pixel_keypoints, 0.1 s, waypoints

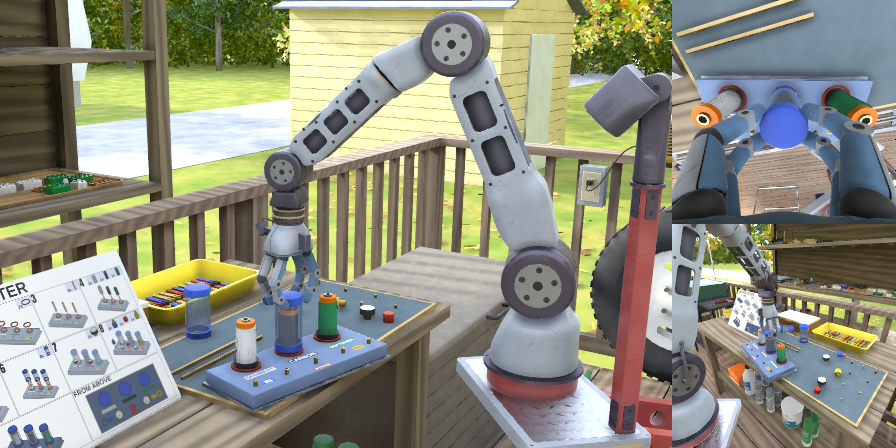R -91 141 1565, -2 97 24, 69 -16 70, 38, tips 19 -27 146, 18 27 146, -18 27 146, -18 -27 146. Base. Camera 670, 1 -97 -24

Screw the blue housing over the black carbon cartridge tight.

R452518500441608509463605491t500502499i500498499m500497500r500502499 B500500500
